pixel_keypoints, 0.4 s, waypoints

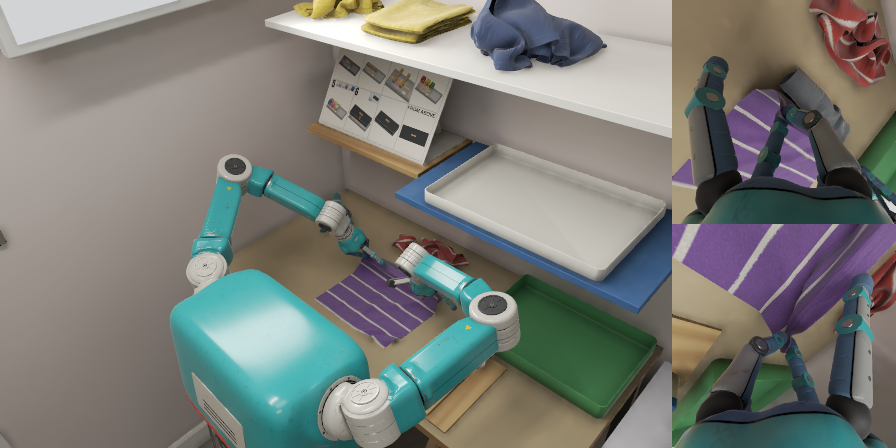R 264 188 1522, 34 46 82, 64 -76 16, 0, tips 0 -4 124, 83 0 119, 0 8 128, -76 0 122. L 87 94 1671, 48 53 70, 57 -79 21, 0, tips 0 8 126, 75 0 122, 0 -2 126, -75 0 122. Base. Camera 1153, -8 -80 -59

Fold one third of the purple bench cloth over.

R581581496588610496593602496t500521486i502500498m500465477r500500500 L506520501526547501523554501t500476485i500500500m500532478r500500500
